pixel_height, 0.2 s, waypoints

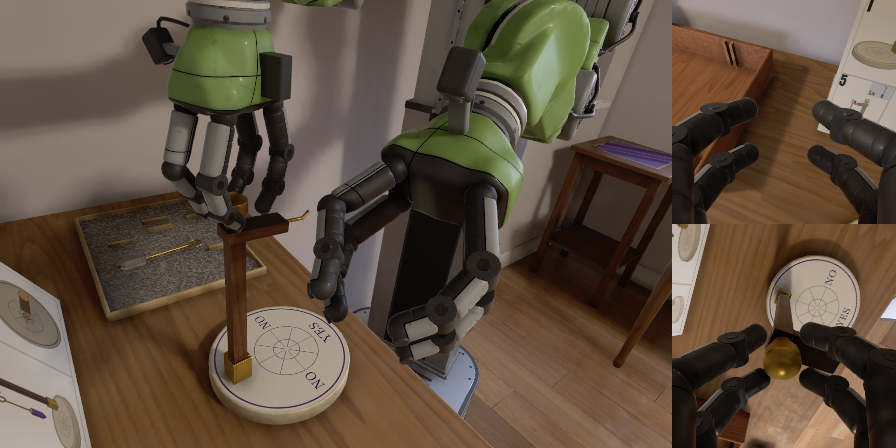R -76 182 345, 0 100 0, 48 0 88, 21, tips 18 -19 146, 18 19 146, -18 19 146, -18 -19 147. L 37 168 194, -48 54 -70, -83 0 56, 36, tips 18 26 146, 18 -26 147, -18 -26 147, -18 26 147. Camera 430, 5 49 87, 100 -10 0

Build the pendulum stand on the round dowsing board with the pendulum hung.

R233200249500446500499t500501500i500498500m500500500r500502500 L369309262500500500499t500501500i500500500m500500500r500500500
